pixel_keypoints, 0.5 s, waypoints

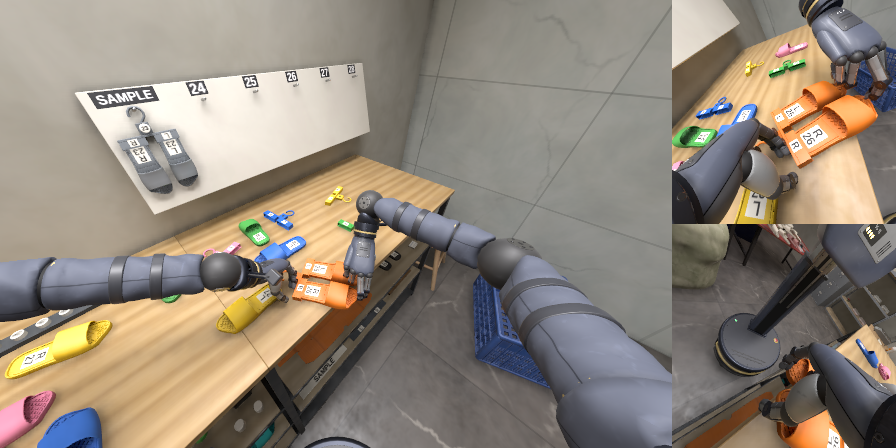R 72 165 628, -7 76 65, -18 63 -76, 57, tips 28 14 124, 24 83 126, 14 88 125, -10 40 66, -21 39 59. L -127 180 605, 24 79 56, -30 61 -73, 27, tips 15 -24 125, 20 -65 124, 6 -68 125, -10 -40 66, -21 -39 60. Base. Head -6 40. Camera 543, 0 -77 -64

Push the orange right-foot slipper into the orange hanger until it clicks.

R527542506523567510520605500t473493498i500500500m486491499r500500500l500500500 L433551506446610501455584511t500500500i508488503m500497501r500500500l500500500 B500500500
